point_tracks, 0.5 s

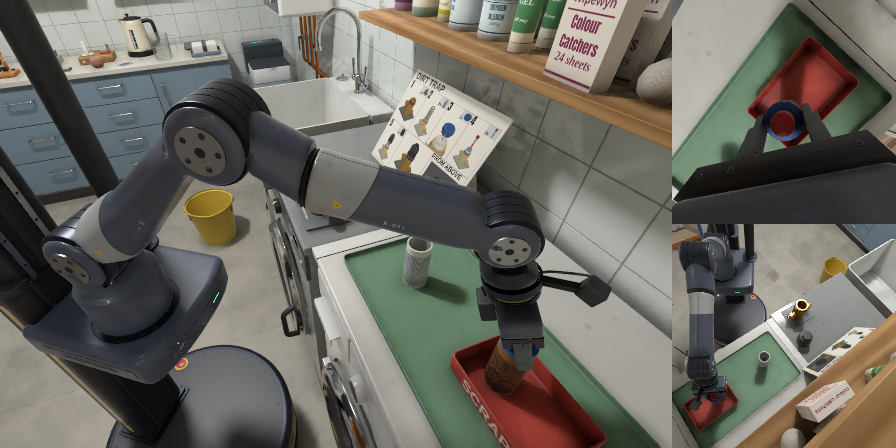R 271 176 514, 36 76 53, -22 63 -75, 50. Base. Camera 1448, -4 -77 -64
0: (511.8, 288.7, 0.450)
1: (515.3, 322.6, 0.540)
2: (523.9, 364.9, 0.487)
base: (0.000, 0.000, 0.000)

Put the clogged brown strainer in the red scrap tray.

0: (511.4, 289.3, 0.451)
1: (515.6, 325.8, 0.538)
2: (522.8, 362.0, 0.493)
